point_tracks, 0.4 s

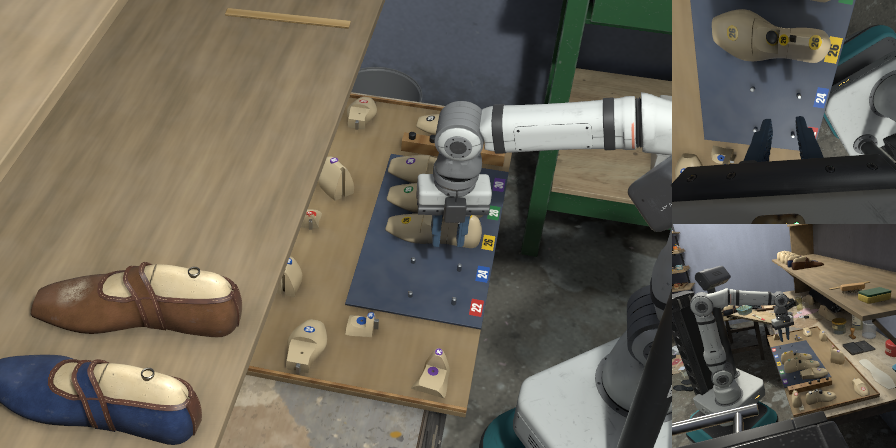R 182 22 1671, -1 71 70, 100 1 0, 28. Base. Camera 1293, 0 -72 -70
0: (453.7, 182.2, 1.586)
1: (432.5, 236.7, 1.671)
2: (462.1, 236.9, 1.671)
base: (0.000, 0.000, 0.000)

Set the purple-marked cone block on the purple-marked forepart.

0: (450.7, 223.6, 1.538)
1: (432.7, 284.5, 1.612)
2: (455.5, 270.9, 1.633)
